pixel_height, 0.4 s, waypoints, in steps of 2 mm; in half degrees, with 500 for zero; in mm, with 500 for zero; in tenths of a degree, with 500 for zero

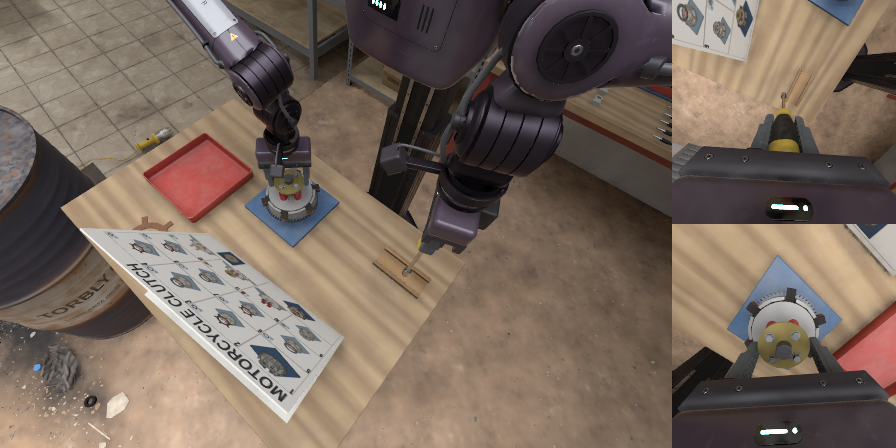R -88 588 433, 0 100 1, -100 0 -8, 72. L 158 397 197, 1 100 0, 35 0 93, 29. Base. Camera 1539, 4 88 47, 100 -4 0

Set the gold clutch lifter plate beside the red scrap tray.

R279172483500525500490 L430235571500500500471 B500500500
